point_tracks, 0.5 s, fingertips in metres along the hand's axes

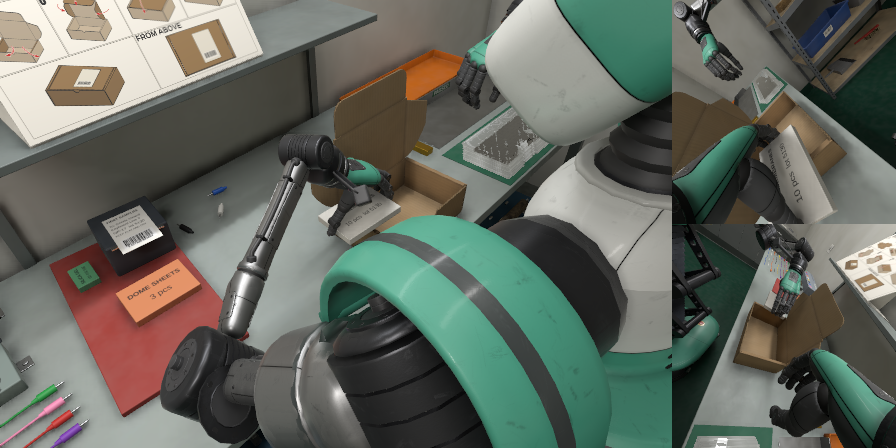R 311 -261 971, 4 74 67, -90 32 -30, 32, tips 15 24 124, 21 70 126, 4 70 125, -13 71 121, -27 73 109. L 46 -20 855, 0 65 76, -76 49 -42, 96, tips 15 23 117, 21 -115 119, 4 -114 121, -12 -114 118, -28 -107 101. Base. Camera 1470, -3 -74 -67
0: (494.8, 40.8, 0.890)
1: (493.4, 95.4, 0.979)
2: (473.6, 101.2, 0.963)
3 thumb: (0.015, 0.024, 0.124)
4 index: (0.021, 0.070, 0.126)
5 middle: (0.004, 0.070, 0.125)
6 ring: (-0.013, 0.071, 0.121)
7 little: (-0.027, 0.073, 0.109)
10: (363.0, 163.1, 0.764)
11: (336.3, 227.6, 0.830)
12: (382.7, 197.2, 0.879)
13 thumb: (0.015, 0.023, 0.117)
14 index: (0.021, -0.115, 0.119)
15 middle: (0.004, -0.114, 0.121)
16 ring: (-0.012, -0.114, 0.118)
17 little: (-0.028, -0.107, 0.101)
base: (0.000, 0.000, 0.000)

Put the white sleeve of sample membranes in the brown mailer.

0: (494.9, 40.8, 0.890)
1: (493.5, 95.4, 0.979)
2: (473.7, 101.2, 0.963)
4 index: (0.021, 0.071, 0.125)
10: (406.4, 134.4, 0.835)
11: (377.1, 196.6, 0.897)
12: (413.2, 168.9, 0.955)
13 thumb: (0.013, 0.015, 0.120)
14 index: (0.021, -0.104, 0.123)
15 middle: (0.004, -0.111, 0.121)
16 ring: (-0.012, -0.110, 0.120)
